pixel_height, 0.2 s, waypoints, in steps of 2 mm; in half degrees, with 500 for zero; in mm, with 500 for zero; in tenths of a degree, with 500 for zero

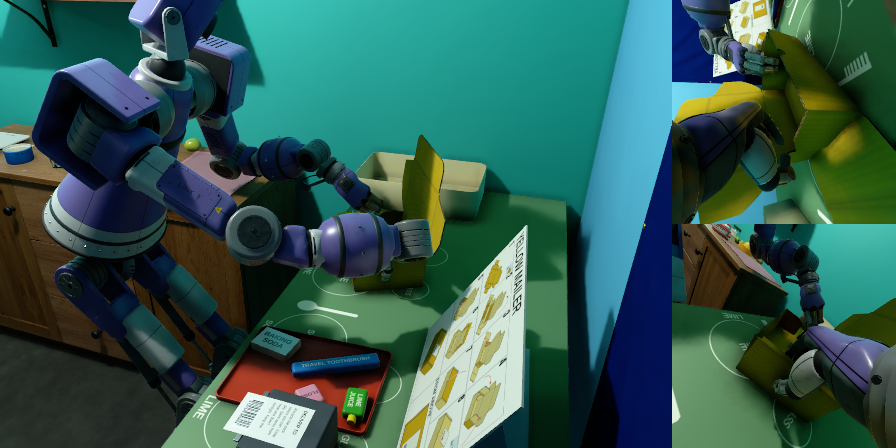R 95 655 1002, 0 97 25, -22 -25 94, 12, tips 17 35 124, 24 62 125, 6 60 125, -10 43 55. L 96 629 1239, 71 67 24, -32 0 95, 7, tips 18 -31 107, 18 -63 108, 6 -43 74, -10 -40 66. Base. Camera 1461, -1 47 88, 100 2 0

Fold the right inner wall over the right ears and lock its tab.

R381280392498501506488t500514496i499494498m500496498r500500502 L378213415501501500501t500500500i500501500m500500499r500500499 B500500500
